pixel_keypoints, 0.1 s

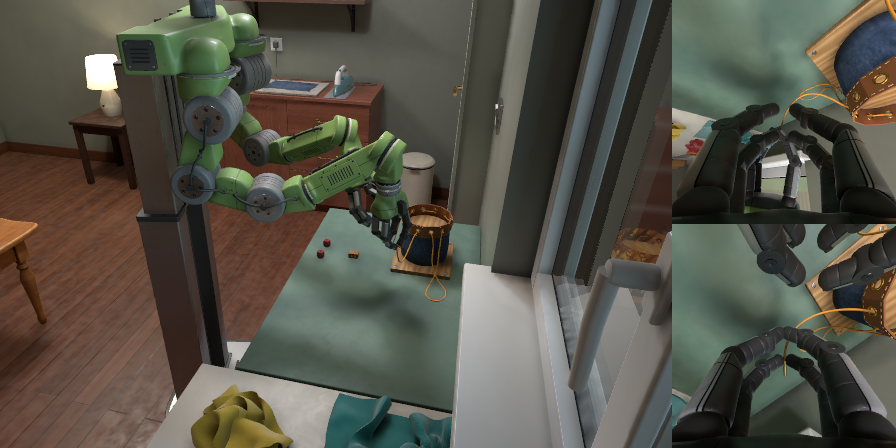R 143 42 1296, 11 82 56, 77 -42 47, 0, tips 19 -5 147, 18 5 148, -18 9 147, -18 -8 147. L 104 -12 1363, 34 94 -1, 86 -30 42, 10, tips 18 13 146, 18 -13 147, -18 -13 147, -18 13 147. Base. Camera 1638, 0 -87 -49

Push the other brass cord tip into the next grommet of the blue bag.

R551463505551525504556518505t500511495i500482492m500486494r500514494 L534422501551482505538487510i500500500m500500500r500500500 B500500500
